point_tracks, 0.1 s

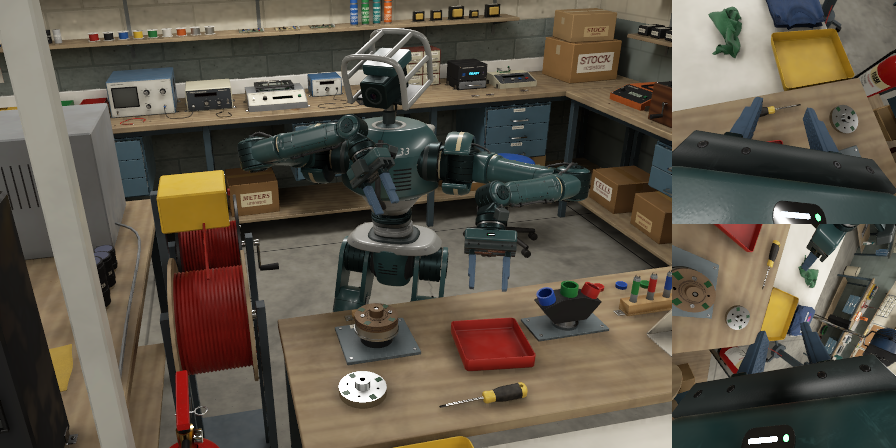R 115 -46 1460, 36 88 -31, 59 -47 -66, 46. L 331 131 1373, -13 93 -34, -97 -6 22, 58. Base. Camera 962, -3 -91 -42
0: (365.4, 158.9, 1.497)
1: (375.8, 209.9, 1.481)
2: (394.1, 196.0, 1.438)
10: (489.7, 231.5, 1.413)
11: (468.9, 281.9, 1.381)
12: (505.7, 284.6, 1.364)
base: (0.000, 0.000, 0.000)

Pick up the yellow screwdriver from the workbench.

0: (365.4, 158.9, 1.497)
1: (375.8, 209.9, 1.482)
2: (394.1, 196.0, 1.438)
10: (489.8, 231.5, 1.413)
11: (468.9, 281.9, 1.381)
12: (505.7, 284.6, 1.364)
